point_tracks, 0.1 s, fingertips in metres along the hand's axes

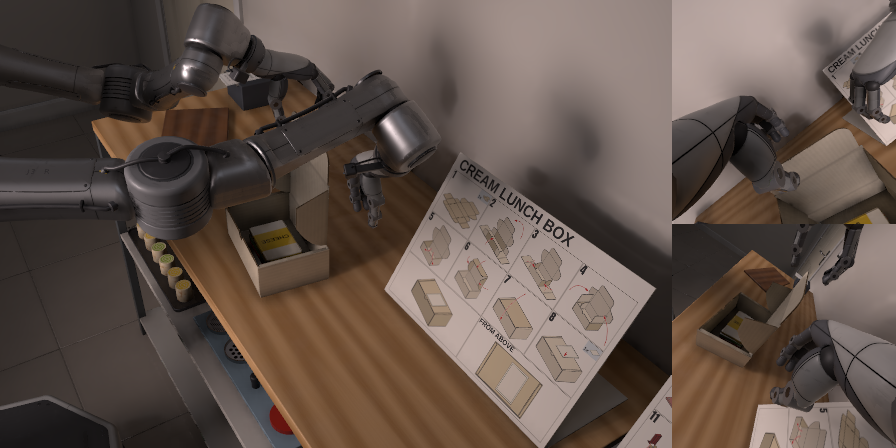R 53 -21 1208, -1 79 61, -31 -58 76, 33, tips 15 26 134, 25 75 135, 6 76 135, -11 76 131. L -56 -196 1281, 19 73 66, -90 40 -18, 57, tips 13 -14 134, 25 -87 135, 6 -87 135, -12 -88 131. Base. Camera 920, 0 -80 -60
0: (368.3, 150.7, 1.136)
1: (371.3, 219.4, 1.188)
2: (360.7, 201.9, 1.229)
3 thumb: (0.015, 0.026, 0.134)
4 index: (0.025, 0.075, 0.135)
5 middle: (0.006, 0.076, 0.135)
6 ring: (-0.011, 0.076, 0.131)
10: (288.9, 57.5, 1.202)
11: (285.0, 123.5, 1.274)
12: (323.3, 107.9, 1.288)
13 thumb: (0.013, -0.014, 0.134)
14 index: (0.025, -0.087, 0.135)
15 middle: (0.006, -0.087, 0.135)
16 ring: (-0.012, -0.088, 0.131)
base: (0.000, 0.000, 0.000)

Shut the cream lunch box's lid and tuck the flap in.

0: (368.4, 150.6, 1.137)
1: (371.5, 219.3, 1.189)
2: (360.9, 201.9, 1.230)
4 index: (0.025, 0.075, 0.136)
10: (288.9, 57.2, 1.203)
11: (284.7, 123.2, 1.275)
12: (323.2, 107.5, 1.289)
13 thumb: (0.012, -0.014, 0.134)
15 middle: (0.006, -0.088, 0.135)
